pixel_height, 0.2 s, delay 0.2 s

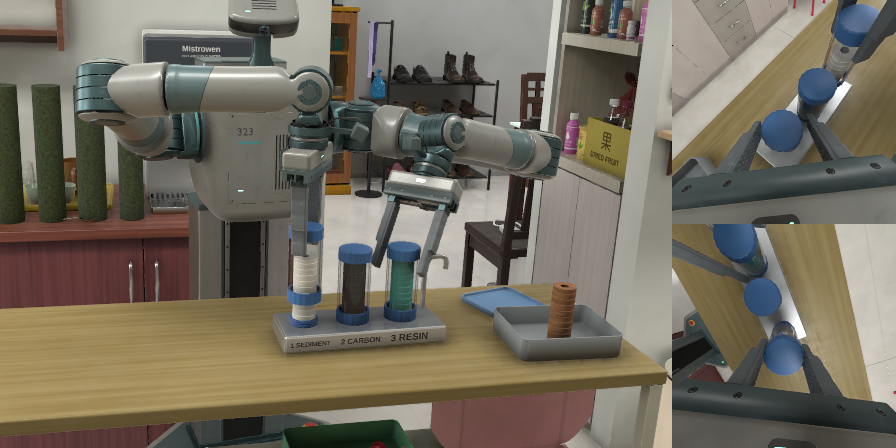R -35 428 1370, 0 100 0, -28 0 -96, 57. L 129 472 1408, -29 82 -50, -87 0 50, 76. Camera 607, 1 28 96, 100 -4 0

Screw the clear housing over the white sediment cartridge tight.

R304256154500500500490 L398265133500500500500
